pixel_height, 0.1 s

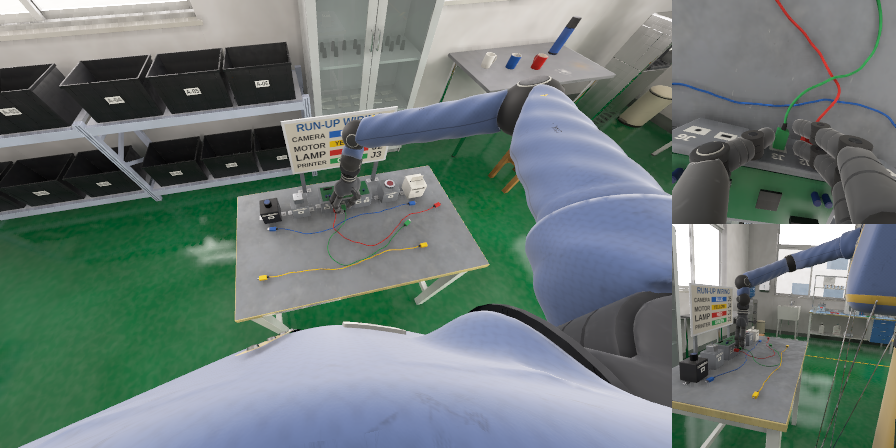R 35 813 601, -6 100 -2, -91 -6 -42, 23, tips 0 -24 177, 15 21 178, -15 23 179. Camera 883, 0 85 53, 100 0 0

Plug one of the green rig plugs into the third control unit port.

R344207091502497500506t500499500i500503500m500506501
